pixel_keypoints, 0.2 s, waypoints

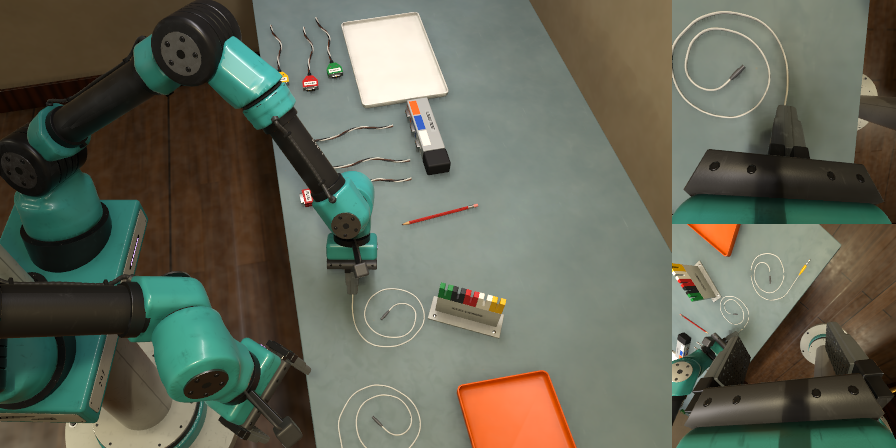R -82 237 834, 40 47 79, -52 82 -23, 94. L 33 119 1206, 2 89 46, -100 0 6, 0. Camera 1102, -5 -56 -83

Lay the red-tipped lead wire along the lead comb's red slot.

R393721500 L514493474509575475520575475
